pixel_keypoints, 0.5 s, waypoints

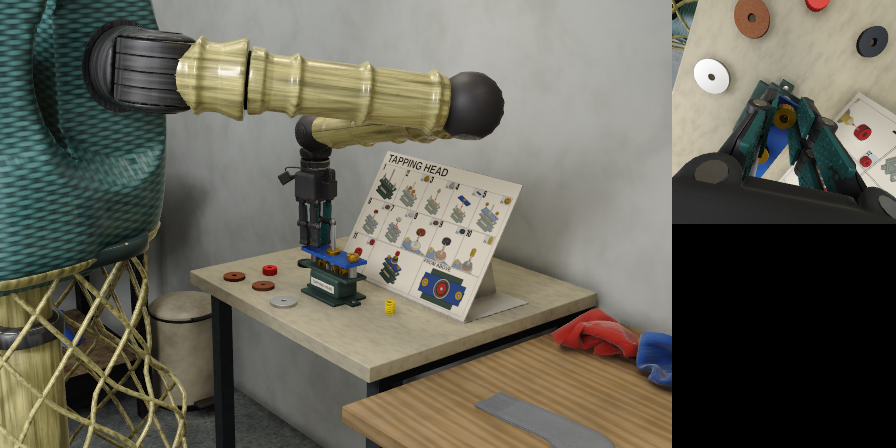R -45 26 2027, -1 96 27, 60 -22 77, 22. Base. Camera 708, 1 -96 -28

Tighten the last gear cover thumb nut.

R478437500470521498485512502 B500500500
